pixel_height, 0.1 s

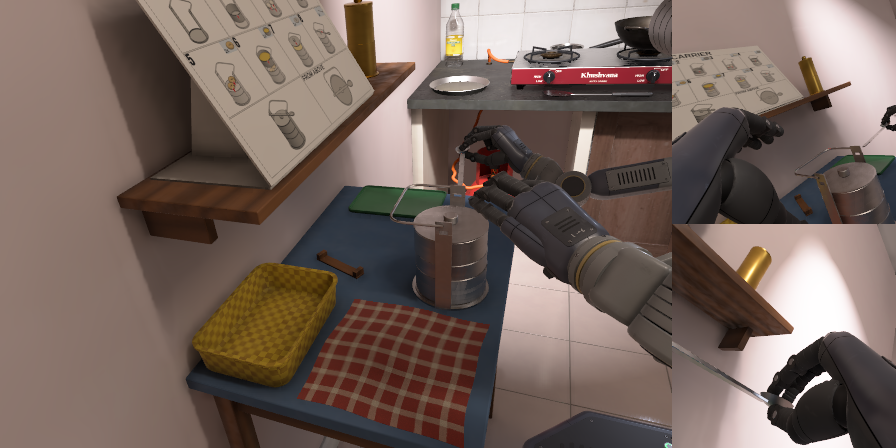R 254 422 1017, -73 29 61, -15 -95 28, 4, tips 15 36 124, 24 53 125, 5 56 125, -10 41 58, -21 41 52. L 198 318 501, -6 64 77, 41 72 -56, 96, tips 15 12 123, 21 -106 124, 4 -106 125, -13 -107 122, -28 -104 102. Base. Camera 590, -5 50 87, 99 10 0

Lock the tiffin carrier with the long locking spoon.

R475149169507510509496t503519493i498490496m500491496r500499501l500500500 L524227272 B500500500
